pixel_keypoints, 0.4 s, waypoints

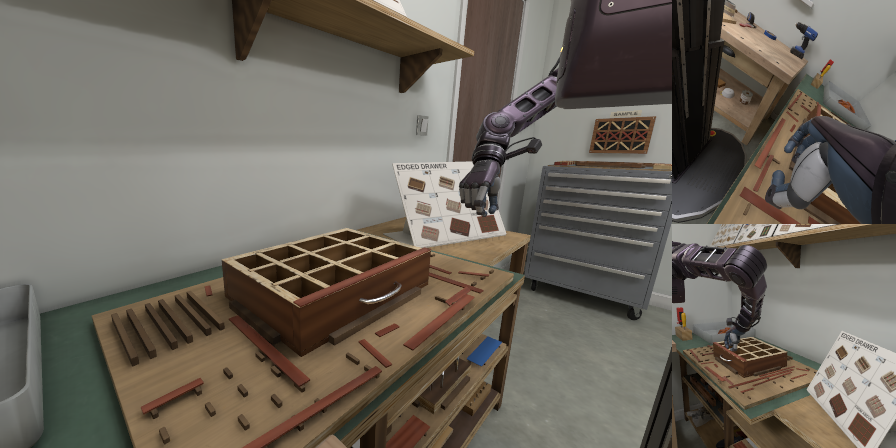R 308 -15 623, 11 99 12, -73 16 -66, 16, tips 14 20 90, 14 59 91, 5 37 62, -8 34 55, -18 33 50. Base. Camera 322, 0 -97 -25

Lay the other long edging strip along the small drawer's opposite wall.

R638504556645581558637590554t500498500i500500500m500500500r500500500l500500500 B500500500
